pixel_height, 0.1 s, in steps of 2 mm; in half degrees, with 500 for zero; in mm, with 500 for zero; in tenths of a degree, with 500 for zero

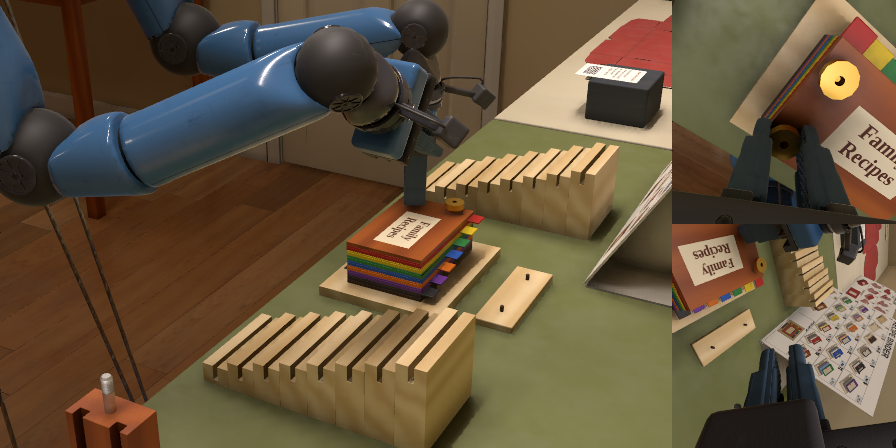R 100 408 1042, 46 58 68, 32 -82 48, 10. L 101 566 1254, 0 100 -1, -6 -1 -100, 23. Base. Camera 1476, 0 44 90, 100 1 0

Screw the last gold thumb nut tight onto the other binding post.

R429138534 L414189455501499500514 B500500500
